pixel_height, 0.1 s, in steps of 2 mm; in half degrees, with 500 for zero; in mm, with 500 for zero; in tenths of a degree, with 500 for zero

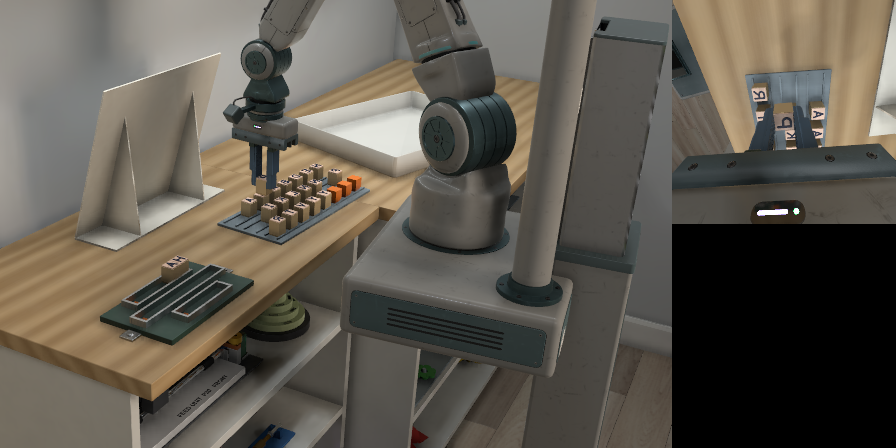R -98 604 1556, 0 100 1, -87 0 49, 21. Base. Camera 1505, 2 40 92, 100 -5 0

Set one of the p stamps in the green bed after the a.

R242190451499499500490 B500500500
